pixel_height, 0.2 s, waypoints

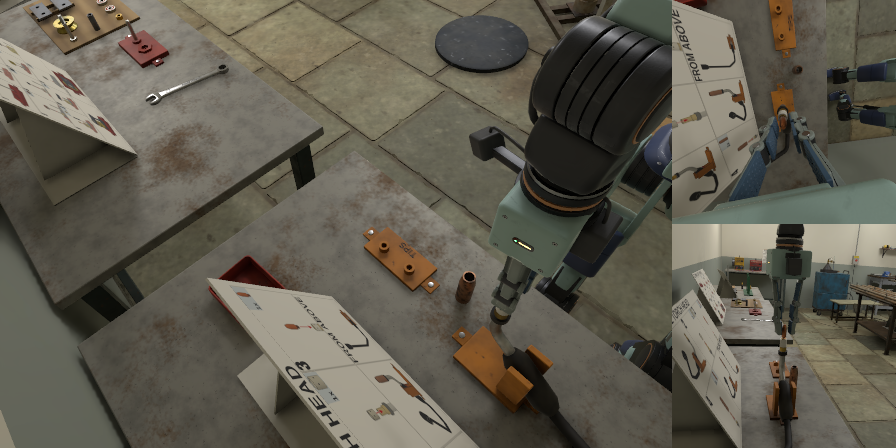R 161 482 237, 2 100 0, 67 -1 75, 22. Camera 699, -7 82 57, 100 8 0

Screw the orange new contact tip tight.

R511287217498445500500
